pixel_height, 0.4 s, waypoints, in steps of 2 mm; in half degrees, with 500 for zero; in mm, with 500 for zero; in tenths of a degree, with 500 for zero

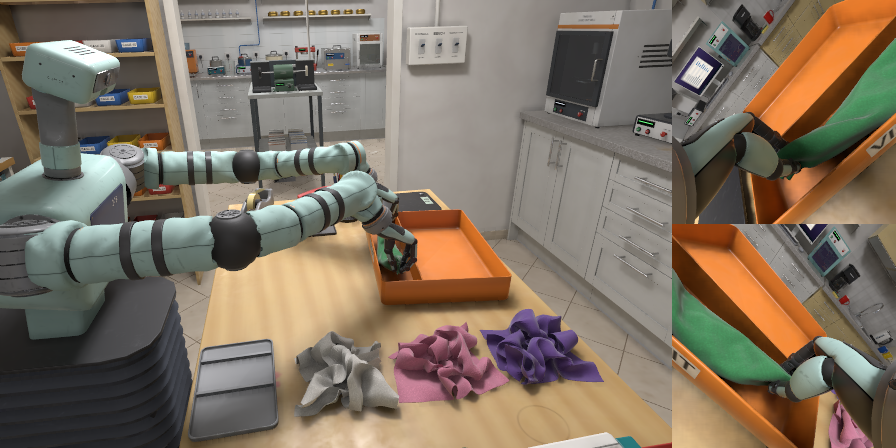R 124 485 832, -2 100 0, 100 2 4, 1, tips 13 30 105, 17 44 106, 4 43 106. L 116 479 1049, -2 100 0, -100 -2 -3, 2, tips 12 -27 105, 18 -41 105, 4 -41 106. Base. Camera 1448, -1 41 91, 100 3 0

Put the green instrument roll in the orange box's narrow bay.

R397269477500500500499t501513496i499492497m501496498 L384226479500500500498t502486496i498508497m500504498 B500500500
